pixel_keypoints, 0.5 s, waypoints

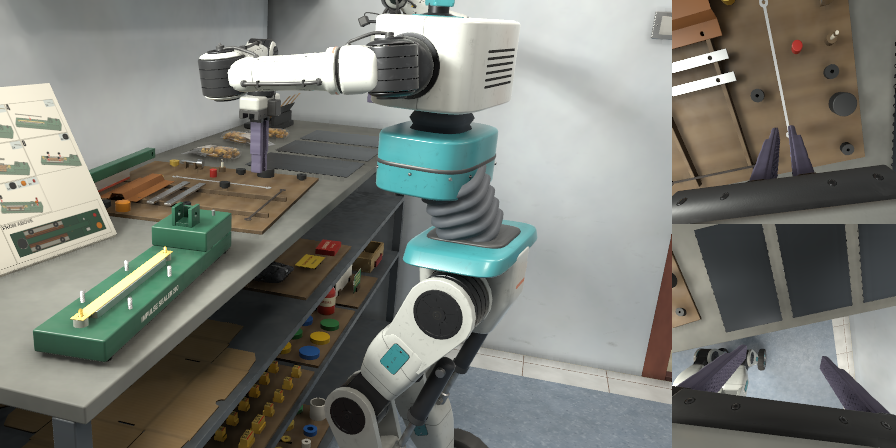R 138 -350 1884, -5 95 31, 61 -21 77, 128. L -180 -135 1608, -5 95 29, 29 -27 92, 16. Base. Camera 428, 5 -95 -30

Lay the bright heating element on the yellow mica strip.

R552242500 L425361511426434512421439512 B500500500
